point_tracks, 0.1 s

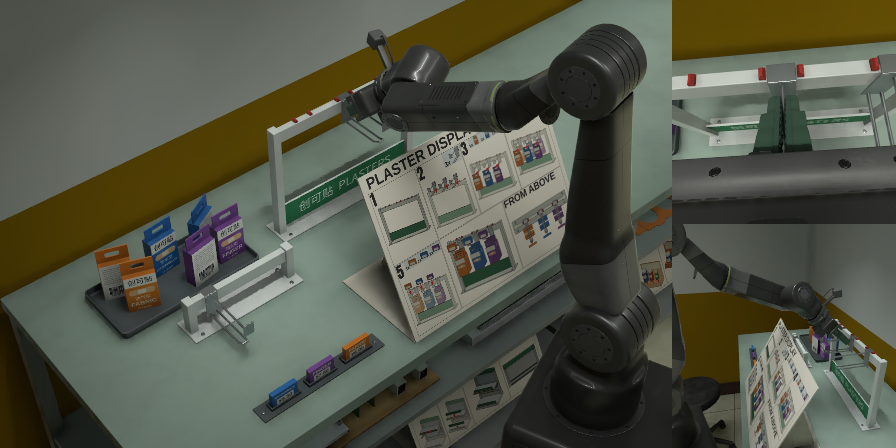R 36 -207 1913, -45 14 88, 77 -44 46, 3. Base. Camera 1363, -2 -74 -67
0: (388.2, 89.7, 1.807)
1: (350.2, 109.2, 1.907)
2: (360.0, 104.2, 1.918)
base: (0.000, 0.000, 0.000)

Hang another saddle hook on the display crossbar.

0: (388.4, 89.9, 1.807)
1: (345.7, 112.0, 1.903)
2: (364.5, 102.6, 1.923)
